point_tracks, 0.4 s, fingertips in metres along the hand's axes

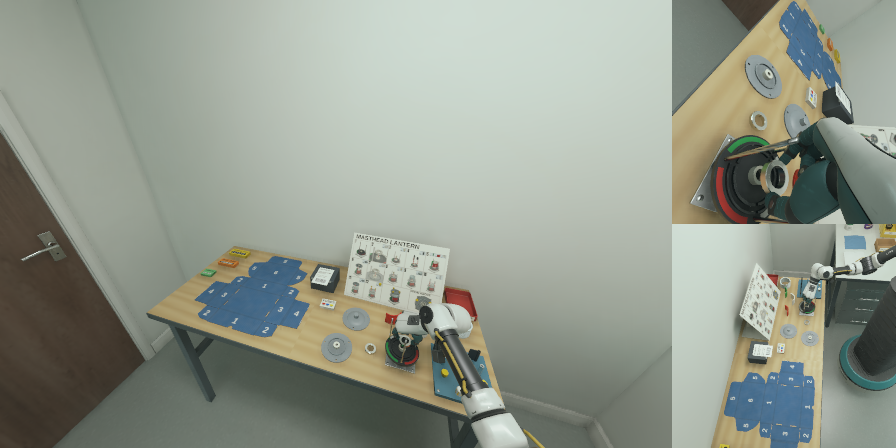R 236 393 765, 11 76 65, -90 -20 38, 21, tips 15 21 124, 16 70 126, 6 44 66, -10 42 58, -21 41 53. Base. Head -12 27. Camera 1592, 0 -89 -46
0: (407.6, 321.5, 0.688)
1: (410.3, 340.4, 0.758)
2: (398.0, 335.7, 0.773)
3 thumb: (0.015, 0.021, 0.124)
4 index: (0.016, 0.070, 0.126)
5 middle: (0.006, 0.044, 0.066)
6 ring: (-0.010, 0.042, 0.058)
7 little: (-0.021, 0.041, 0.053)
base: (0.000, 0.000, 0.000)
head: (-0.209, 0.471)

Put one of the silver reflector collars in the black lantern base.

0: (406.6, 326.3, 0.696)
1: (407.2, 343.5, 0.769)
2: (399.3, 340.5, 0.779)
3 thumb: (0.016, 0.028, 0.123)
4 index: (0.016, 0.064, 0.124)
5 middle: (0.006, 0.045, 0.065)
6 ring: (-0.010, 0.043, 0.057)
7 little: (-0.021, 0.041, 0.052)
